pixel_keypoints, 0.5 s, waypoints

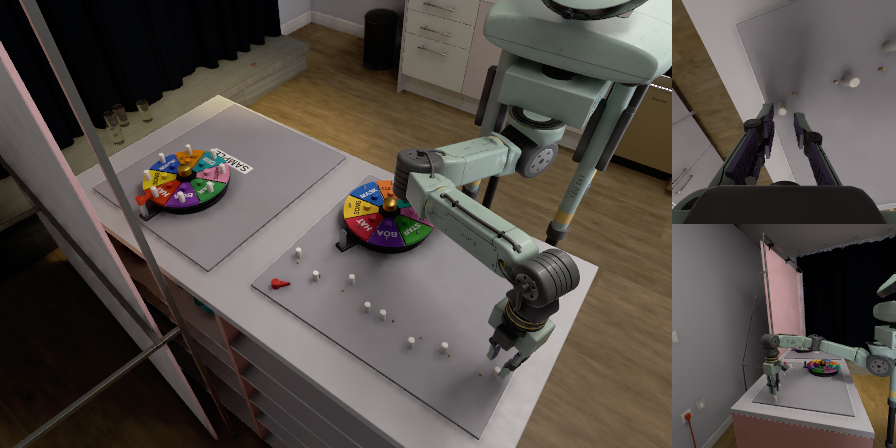R 305 247 842, 1 69 72, -59 -58 56, 25. Base. Camera 855, -1 -69 -72

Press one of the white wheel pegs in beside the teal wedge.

R680653508673718508653691507 B500500500
